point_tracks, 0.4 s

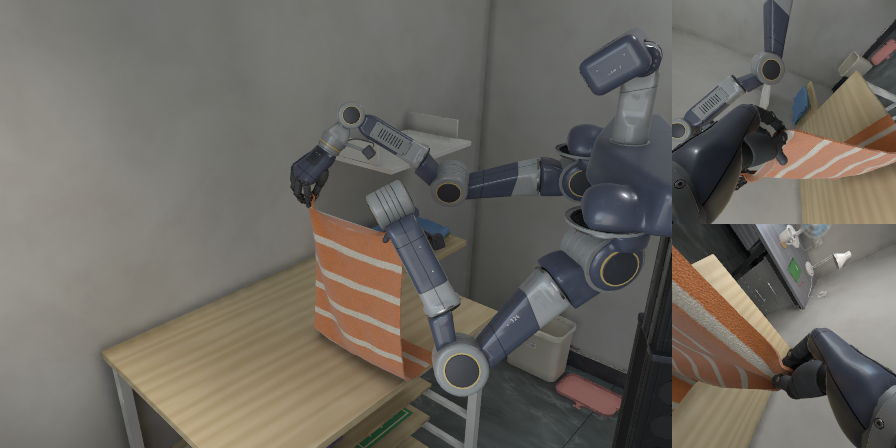R -68 -58 1407, -16 74 65, -72 37 -59, 0, tips 17 38 125, 21 51 126, 5 48 126, -12 47 122, -28 49 109. L 119 33 1200, -25 59 77, -57 56 -61, 0, tips 20 -68 115, 20 -78 125, 5 -37 119, -13 -58 121, -28 -60 110. Base. Camera 1735, -3 -92 -39
0: (314.1, 160.8, 1.329)
1: (310.7, 198.5, 1.413)
2: (304.7, 201.3, 1.401)
3: (0.017, 0.038, 0.125)
4: (0.021, 0.051, 0.126)
5: (0.005, 0.048, 0.126)
6: (-0.012, 0.047, 0.122)
7: (-0.028, 0.049, 0.109)
10: (410.6, 203.9, 1.107)
11: (388.6, 241.1, 1.194)
12: (393.3, 235.8, 1.206)
13: (0.020, -0.068, 0.115)
14: (0.020, -0.078, 0.125)
15: (0.005, -0.037, 0.119)
16: (-0.013, -0.058, 0.121)
17: (-0.028, -0.060, 0.110)
base: (0.000, 0.000, 0.000)

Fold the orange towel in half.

0: (306.0, 180.3, 1.327)
1: (302.5, 216.9, 1.411)
2: (296.3, 219.9, 1.399)
3: (0.021, 0.080, 0.100)
4: (0.018, 0.025, 0.113)
5: (0.005, 0.037, 0.119)
7: (-0.027, 0.049, 0.109)
10: (401.1, 226.6, 1.105)
11: (379.2, 262.8, 1.190)
12: (384.0, 257.3, 1.203)
13: (0.020, -0.081, 0.105)
14: (0.020, -0.061, 0.122)
16: (-0.013, -0.059, 0.121)
17: (-0.027, -0.060, 0.110)
